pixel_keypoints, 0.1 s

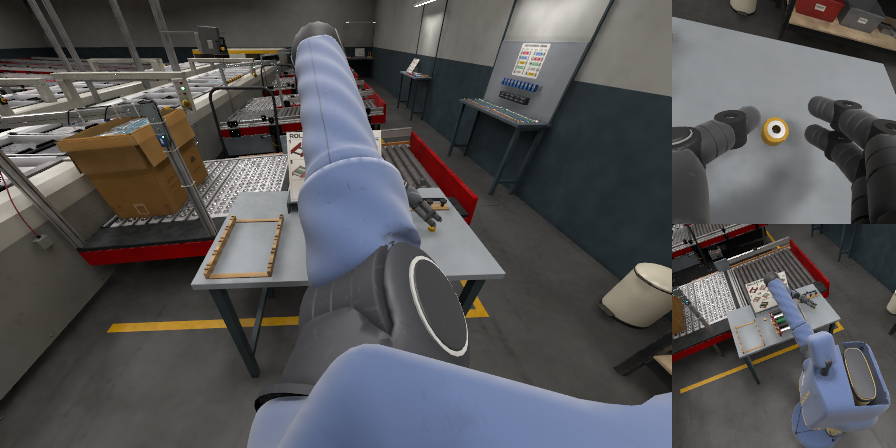R 399 -26 1021, 75 62 23, -4 39 -92, 43, tips 0 -34 177, 15 32 178, -15 32 178. Base. Head -74 37. Camera 654, 0 -80 -60

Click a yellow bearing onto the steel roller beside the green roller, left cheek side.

R575464504593488499597495510t500501500i500499500m500499500 B500500500 E500500
